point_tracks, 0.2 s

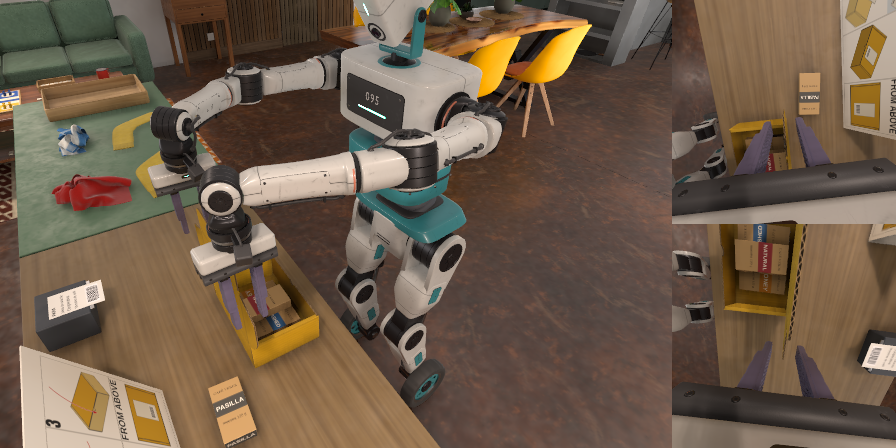R -324 -1 984, -4 73 68, -87 31 -39, 40. L -158 165 773, 5 83 55, -83 34 -44, 40. Base. Camera 818, 0 -79 -62
0: (185.1, 181.2, 0.903)
1: (208.1, 218.6, 0.996)
2: (182.3, 226.6, 0.973)
10: (236.8, 262.1, 0.706)
11: (233.0, 320.7, 0.760)
12: (263.4, 306.3, 0.786)
base: (0.000, 0.000, 0.000)

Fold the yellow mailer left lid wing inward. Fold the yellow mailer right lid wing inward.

0: (186.6, 186.6, 0.913)
1: (209.3, 223.3, 1.006)
2: (183.7, 231.1, 0.983)
10: (238.6, 269.1, 0.715)
11: (234.7, 326.6, 0.768)
12: (264.7, 312.1, 0.794)
